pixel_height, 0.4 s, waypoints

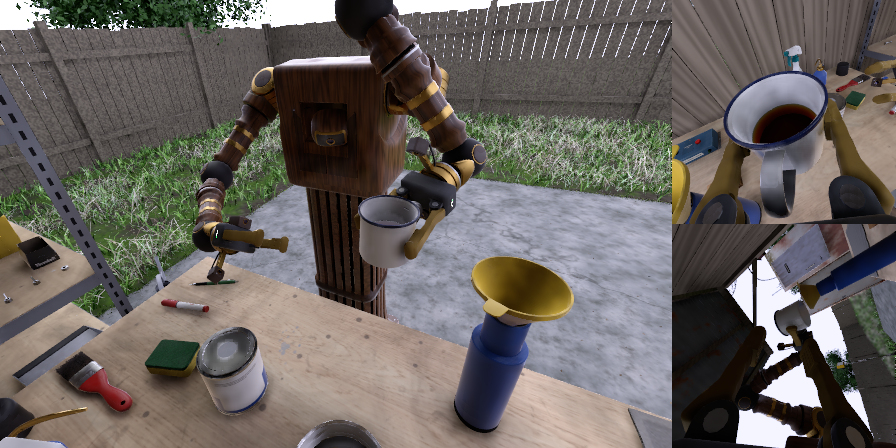R -142 314 466, 80 -26 -54, 56 64 52, 45. L 62 257 389, -73 30 -61, -66 -5 75, 84. Camera 590, -3 52 85, 100 6 0

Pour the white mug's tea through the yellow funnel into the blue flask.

R268240276500500500500 L424214369524511520476
